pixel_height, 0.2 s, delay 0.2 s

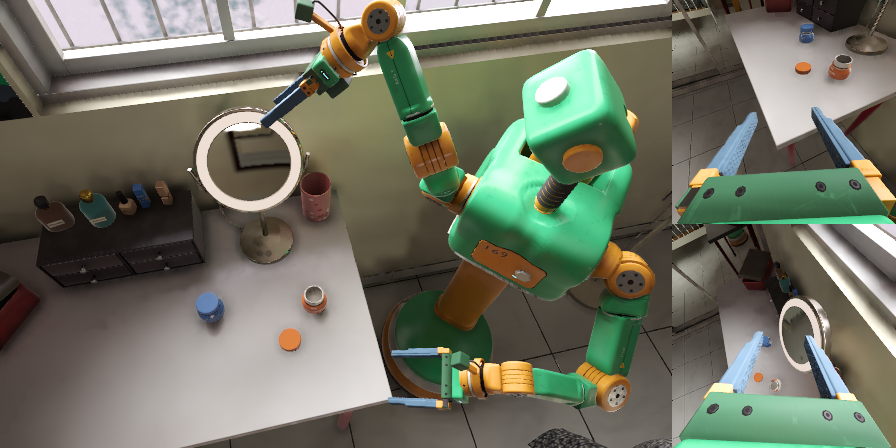R -88 509 546, -71 70 -3, 21 26 94, 61. L 144 892 203, -84 52 13, 15 -1 99, 80. Camera 987, 2 85 53, 100 -3 0

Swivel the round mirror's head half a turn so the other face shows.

R276107466495493503500 L396376094
